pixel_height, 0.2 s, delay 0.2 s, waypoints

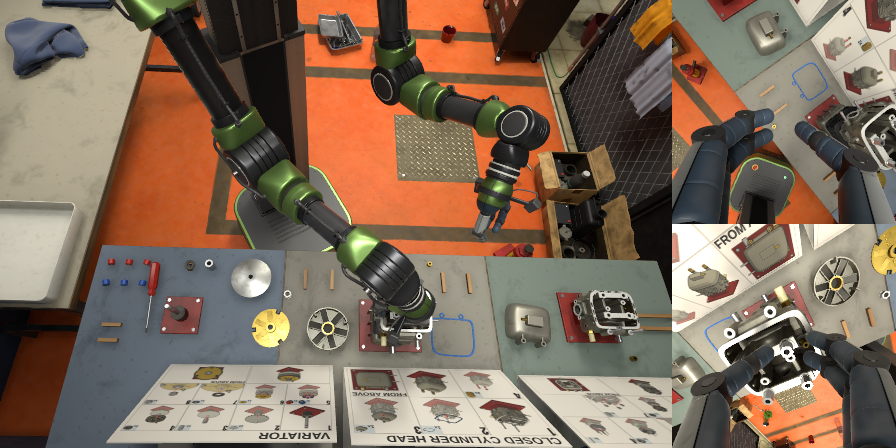R 170 828 157, -1 100 0, -91 -1 41, 31, tips 0 -19 145, 12 32 148, -12 27 148. L 368 768 332, 18 93 -32, -67 -12 -73, 21, tips 0 20 146, 12 -18 146, -12 -18 146. Base. Camera 1080, 4 91 41, 100 -4 0

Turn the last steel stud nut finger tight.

R396313252500387500489t500500499i500486499m500491499 L486230313501499501499t500499499m500500501
